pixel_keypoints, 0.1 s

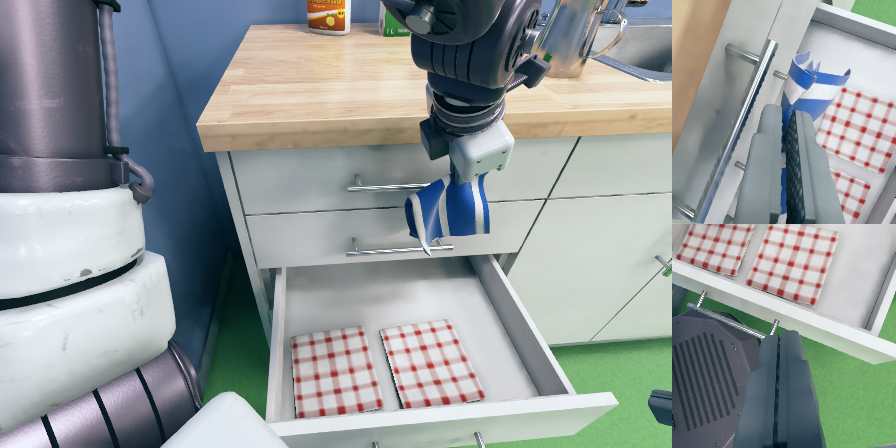R 302 175 317, -42 24 88, 77 -42 48, 0. L 172 -65 447, 30 36 88, 25 86 -44, 6. Head 40 41. Camera 615, 0 -75 -66

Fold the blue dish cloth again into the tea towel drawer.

R917844567790791542797766548 L623372542622456535617437530 E500500
